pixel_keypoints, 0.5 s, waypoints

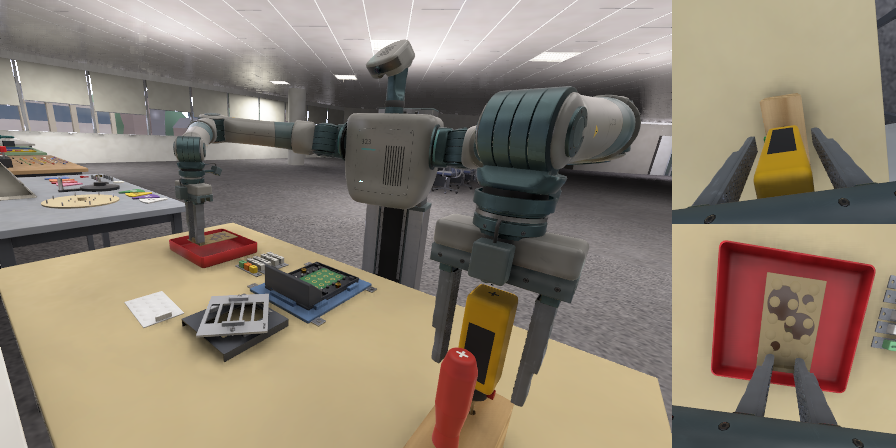R -421 40 939, -5 96 27, 78 21 -60, 29. L 161 163 354, -5 96 27, 73 22 -64, 77. Base. Camera 376, 5 -96 -27

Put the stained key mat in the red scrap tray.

R359480512359534508365539514 L660568500687748500600682500 B500500500
